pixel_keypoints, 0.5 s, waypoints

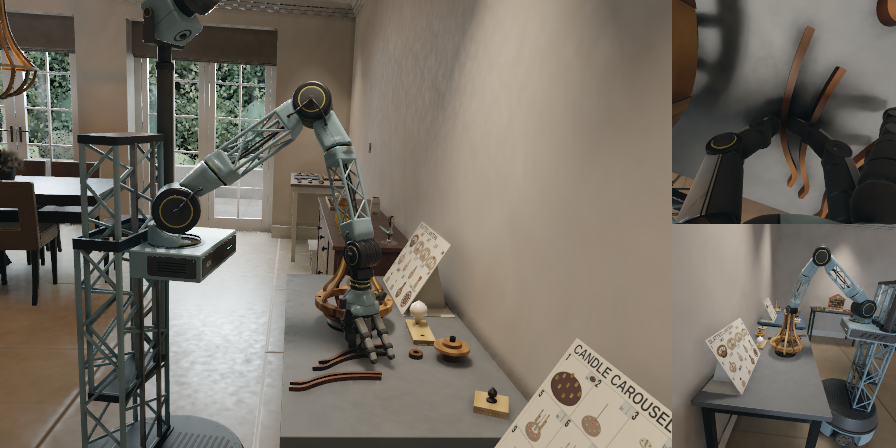R 59 355 1559, -6 98 20, 55 20 -81, 7, tips 0 -16 176, 30 124 157, 0 14 179, -30 125 157. Base. Camera 674, 5 -98 -20

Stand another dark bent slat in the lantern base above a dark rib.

R521619500517675497520678502t500509496i500487510m500485493r500487510 B500500500
